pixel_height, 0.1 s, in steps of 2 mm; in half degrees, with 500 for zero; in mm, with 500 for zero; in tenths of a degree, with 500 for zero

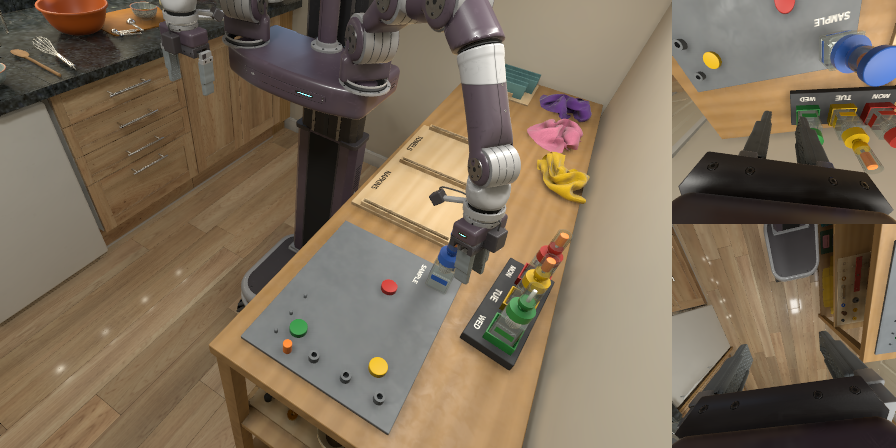R -292 445 898, 0 100 0, 85 0 -52, 94. L 317 573 490, 12 98 -16, 80 0 61, 35. Base. Camera 1641, 7 69 72, 99 -10 0

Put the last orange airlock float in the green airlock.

R190080598 L434281523499505499500 B500500500
